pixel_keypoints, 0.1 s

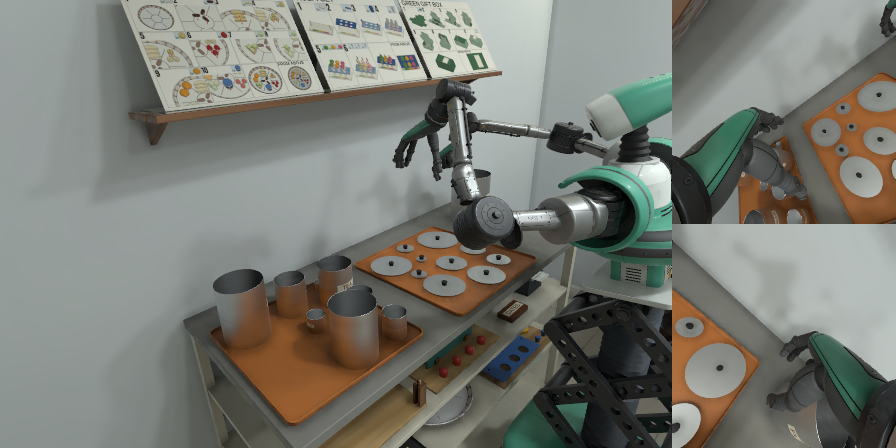R 427 -180 1498, 19 93 31, -71 -9 70, 63, tips 15 8 125, 23 86 126, 6 85 125, -10 40 66, -22 39 60. L 235 -161 1076, 7 92 37, 64 24 -73, 96, tips 15 12 123, 21 -106 124, 4 -106 125, -13 -107 122, -28 -104 102. Base. Camera 664, -7 -93 -37

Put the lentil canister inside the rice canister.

R598389479614435477591436480t500500500i500500500m500500501r500500500l500500500 L584346500
